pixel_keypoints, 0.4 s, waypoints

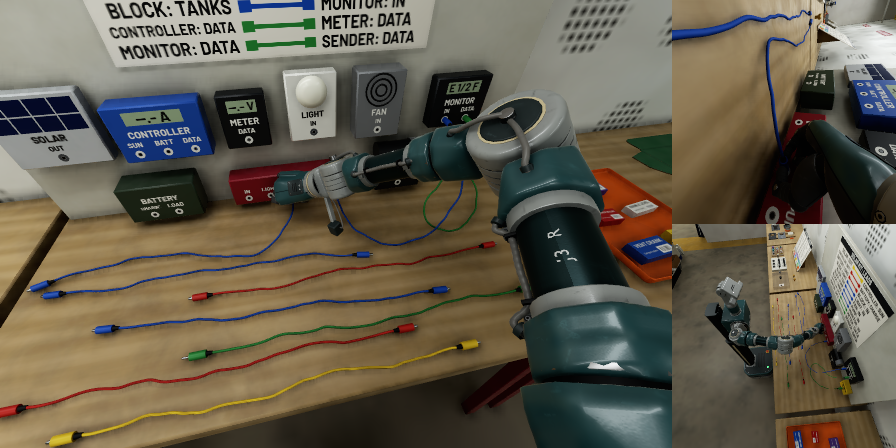R -115 -70 761, -12 -3 99, -99 12 -12, 4, tips 17 32 107, 18 58 108, 6 43 74, -10 40 66, -21 39 60. Base. Head -12 45. Camera 522, 0 -71 -71

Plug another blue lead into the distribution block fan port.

R454454500458458499452460500t502521487i504481486m500500498r500500497l500500497 B500500500
